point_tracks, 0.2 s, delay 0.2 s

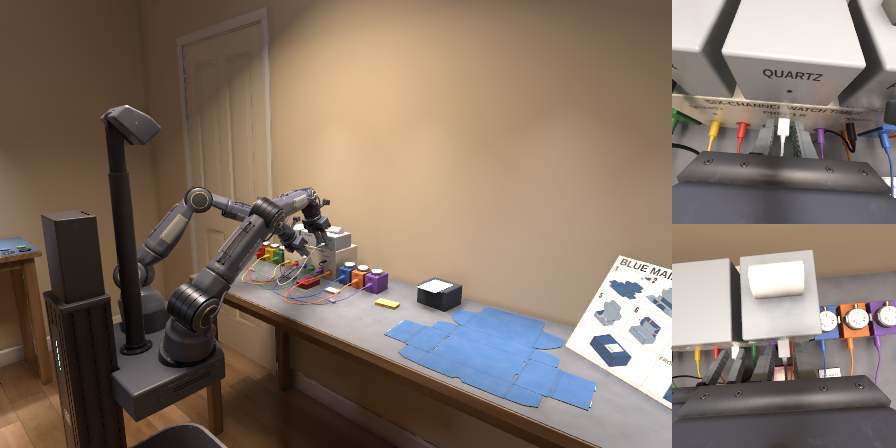R -53 74 1591, 29 80 52, 77 13 -63, 27. L -136 133 1672, 45 60 66, 76 13 -64, 27. Base. Camera 560, 1 -98 -20
0: (313.2, 217.5, 1.528)
1: (318.3, 239.8, 1.605)
2: (326.6, 241.5, 1.576)
10: (289.6, 237.6, 1.593)
11: (307.9, 254.1, 1.657)
12: (300.4, 252.2, 1.687)
base: (0.000, 0.000, 0.000)

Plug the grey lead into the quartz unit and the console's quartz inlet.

0: (310.4, 214.2, 1.512)
1: (316.2, 236.8, 1.589)
2: (324.3, 238.5, 1.559)
10: (286.9, 235.4, 1.576)
11: (304.9, 252.1, 1.643)
12: (297.1, 250.3, 1.671)
